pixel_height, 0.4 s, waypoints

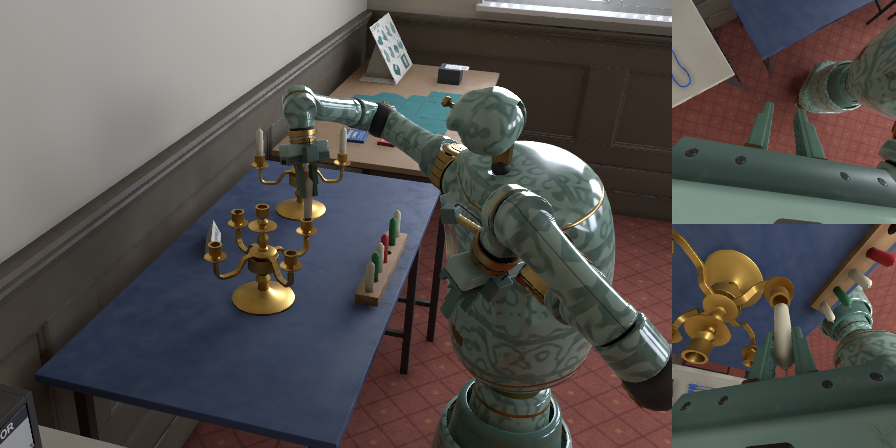R -41 721 1606, 13 96 -24, 88 0 47, 20. L 205 602 937, -23 90 36, 84 -1 54, 26. Base. Camera 985, 2 45 89, 100 -3 0

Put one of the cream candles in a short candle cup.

R306195252500500500492 L456305383 B500500500
